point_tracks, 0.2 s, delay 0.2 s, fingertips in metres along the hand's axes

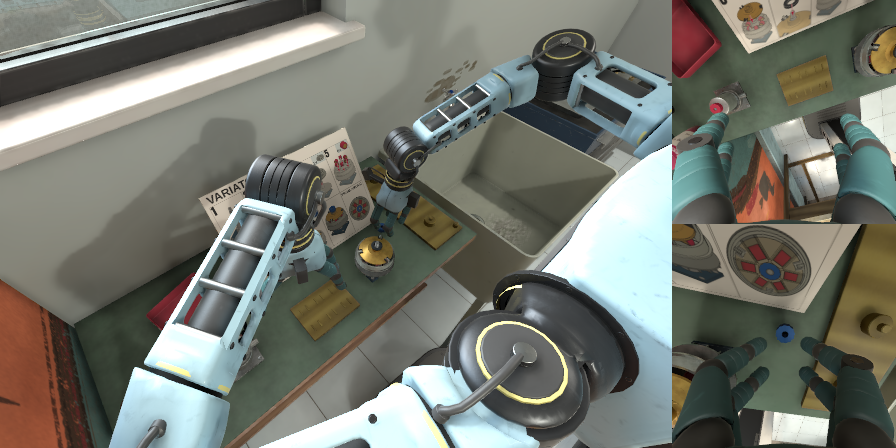R 132 -5 824, -1 63 78, 63 -60 50, 34, tips 19 -25 131, 19 25 132, -19 25 131, -19 -25 131. L -60 99 546, -1 63 78, 95 -24 21, 112, tips 19 67 131, 19 -66 131, -19 -66 131, -19 66 131. Base. Camera 684, 1 -63 -78
0: (396.4, 185.8, 0.731)
1: (382.7, 227.8, 0.811)
2: (394.9, 214.5, 0.838)
3 thumb: (0.019, -0.025, 0.131)
4 index: (0.019, 0.025, 0.132)
5 middle: (-0.019, 0.025, 0.131)
6 ring: (-0.019, -0.025, 0.131)
10: (291.6, 241.0, 0.453)
11: (336.5, 273.3, 0.560)
12: (257.4, 296.2, 0.532)
13 thumb: (0.019, 0.067, 0.131)
14 index: (0.019, -0.066, 0.131)
15 middle: (-0.019, -0.066, 0.131)
16 ring: (-0.019, 0.066, 0.131)
base: (0.000, 0.000, 0.000)

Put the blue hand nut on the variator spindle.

0: (396.0, 188.5, 0.737)
1: (382.3, 229.7, 0.817)
2: (394.7, 216.6, 0.844)
10: (291.7, 241.1, 0.453)
11: (336.5, 273.3, 0.560)
12: (257.4, 296.3, 0.532)
13 thumb: (0.018, 0.067, 0.131)
